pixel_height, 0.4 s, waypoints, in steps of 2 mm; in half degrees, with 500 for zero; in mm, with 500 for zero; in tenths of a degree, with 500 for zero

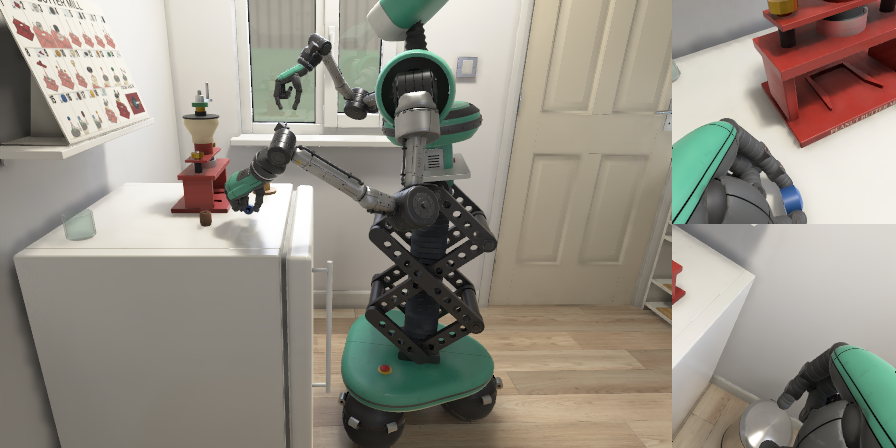R -157 148 1517, 0 99 -15, -100 -1 -4, 17, tips 15 24 124, 15 70 125, 7 43 74, -10 41 66, -21 39 60. L -204 338 1023, 3 89 45, 100 0 -8, 9, tips 15 -30 125, 15 -64 125, 7 -44 67, -10 -42 60, -22 -41 54. Base. Camera 1219, 1 35 94, 100 -2 0

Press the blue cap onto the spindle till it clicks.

R287105535500500500499t500500500i499500500m500500500r500500500l500500500 L248207439505496500491t500494499i500505499m500500500r500500500l501501501 B500500500
